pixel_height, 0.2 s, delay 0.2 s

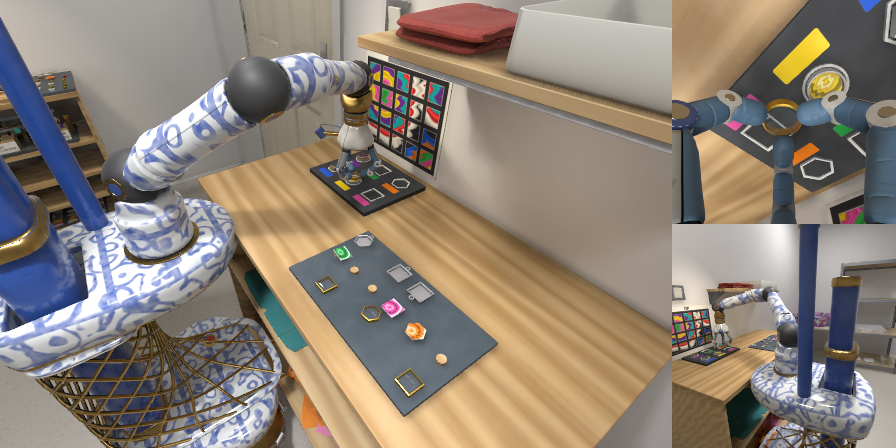R 40 497 828, -1 100 -1, 66 1 75, 27, tips 0 -23 132, 18 10 133, -18 10 133. Base. Camera 556, -1 63 78, 100 2 0

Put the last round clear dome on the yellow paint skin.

R352168054501500500485t500506497i490495494m510495494 B500500500
